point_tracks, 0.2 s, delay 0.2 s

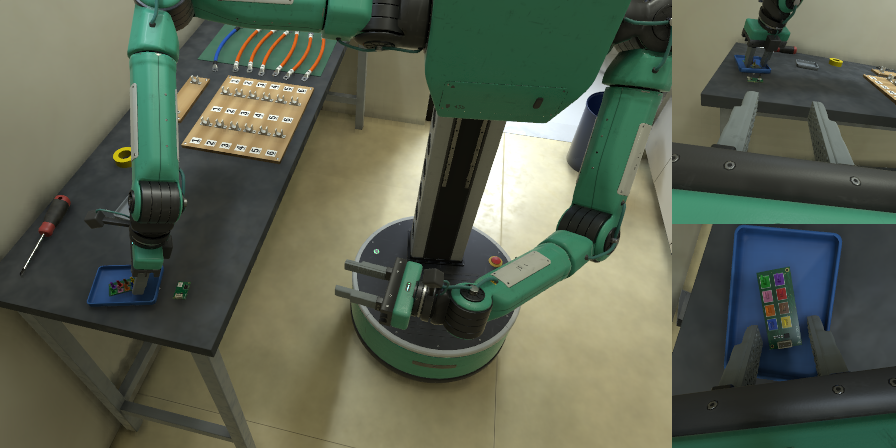R -387 106 973, -40 69 61, -30 -73 62, 42. L 19 95 866, -95 -24 20, 31 -72 62, 46. Camera 1679, 0 -65 -76
0: (146.9, 235.9, 0.899)
1: (137.7, 289.9, 0.953)
2: (136.0, 264.7, 0.992)
10: (413.6, 295.8, 0.842)
11: (351.4, 262.9, 0.887)
12: (340.1, 292.9, 0.846)

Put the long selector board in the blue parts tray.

0: (143.3, 218.0, 0.864)
1: (133.8, 275.2, 0.918)
2: (132.2, 249.6, 0.956)
10: (413.5, 296.0, 0.842)
11: (351.3, 263.1, 0.887)
12: (340.1, 293.0, 0.846)
